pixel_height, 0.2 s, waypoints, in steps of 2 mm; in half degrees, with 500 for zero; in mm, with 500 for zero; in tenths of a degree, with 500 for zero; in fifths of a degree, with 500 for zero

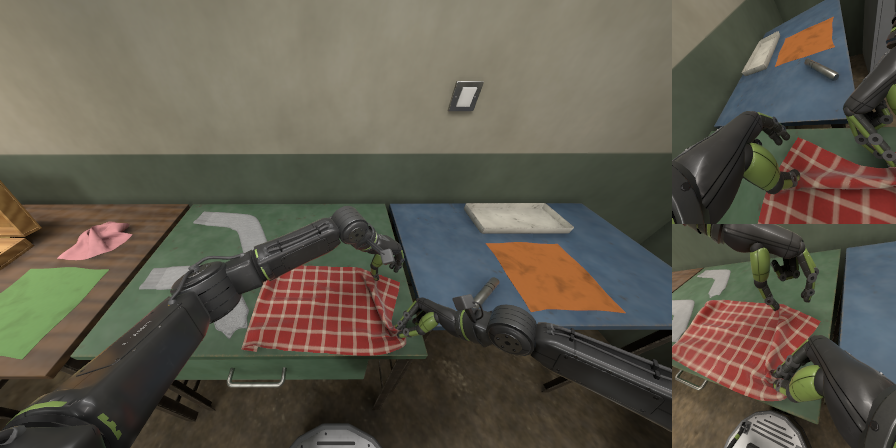R 157 550 240, -70 68 -21, -6 23 97, 0, tips 15 38 125, 23 49 125, 7 48 126, -10 43 56, -22 41 51. L 136 508 382, 6 99 -10, -85 0 -53, 48, tips 15 -15 124, 24 -78 125, 6 -78 125, -10 -41 66, -21 -39 60. Base. Head 0 41. Camera 1410, 0 66 75, 100 0 0

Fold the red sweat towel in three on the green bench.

R400329430500500500501t502518494i497491497m499493496r500500500l501499501 L395267448503509502501t500500500i501500500m500500500r500501500l500500500 B500500500
